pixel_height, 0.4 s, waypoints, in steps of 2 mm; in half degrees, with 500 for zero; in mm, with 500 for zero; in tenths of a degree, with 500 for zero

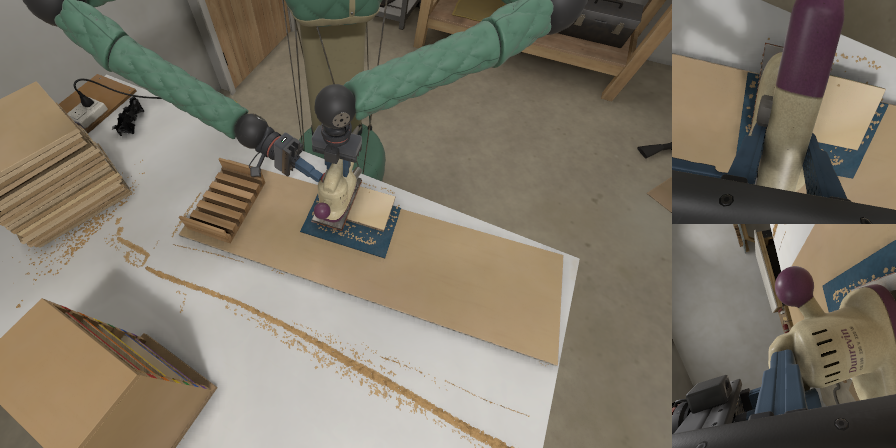R -69 696 536, 81 22 -54, -19 97 12, 0. L -16 711 568, 0 100 0, 94 0 -35, 34. Base. Camera 1669, -3 87 49, 100 3 0

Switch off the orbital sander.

R319171486500500500500 L337169477500501500490 B500500500
